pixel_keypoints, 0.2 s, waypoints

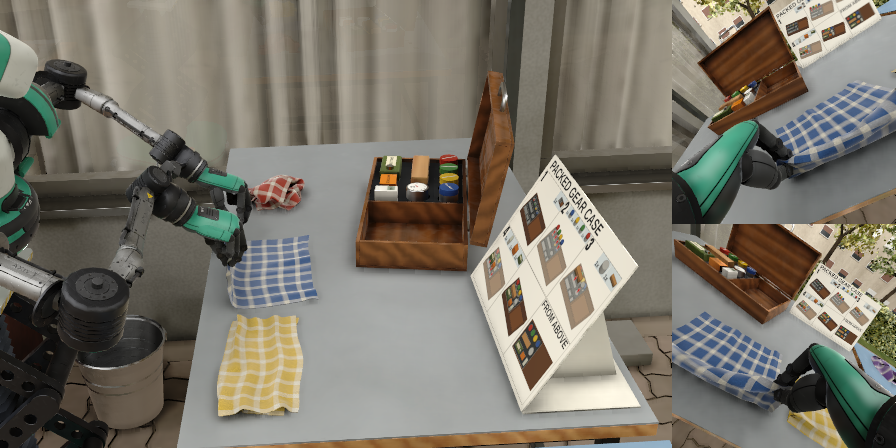R -202 65 1585, 15 80 58, 99 -17 -2, 0, tips 14 37 126, 23 48 125, 7 48 126, -10 43 56, -22 42 51. L -215 -1 1810, 22 92 34, -97 22 2, 0, tips 14 -39 125, 25 -48 125, 6 -49 125, -10 -43 56, -22 -42 51. Base. Camera 1702, -3 -89 -46

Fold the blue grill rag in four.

R384474501393551501403548501t503520493i498492497m499493496r500500500l500500500 L389422501398500500410495500t503483494i497508497m499507496r500500500l500500500 B500500500
